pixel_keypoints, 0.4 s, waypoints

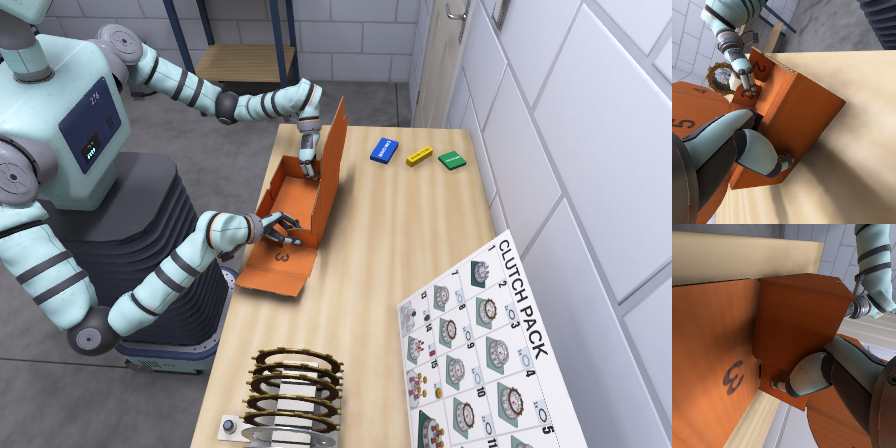R -89 34 898, 78 50 37, 18 -76 63, 0, tips 12 32 104, 18 41 105, 3 42 105. L -58 -140 1046, 28 62 73, 19 -78 59, 3, tips 8 -33 102, 18 -49 103, 3 -49 103. Base. Camera 745, -1 -64 -77

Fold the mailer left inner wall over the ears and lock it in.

R419487508462528505464518505t506533481i498480487m501490494 L459375513479424503478429507t506488496i499506498m500504499 B500501500
